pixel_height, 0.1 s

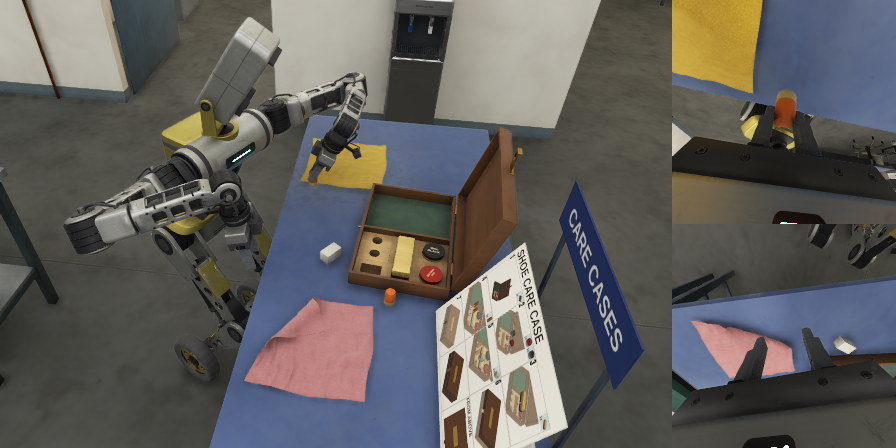R -172 875 865, 19 98 0, 0 0 100, 50. L -43 958 1310, -46 89 5, -10 0 -99, 26. Base. Camera 1037, 2 66 75, 100 -3 0

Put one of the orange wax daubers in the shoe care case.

R251255162 L313167110500488500490
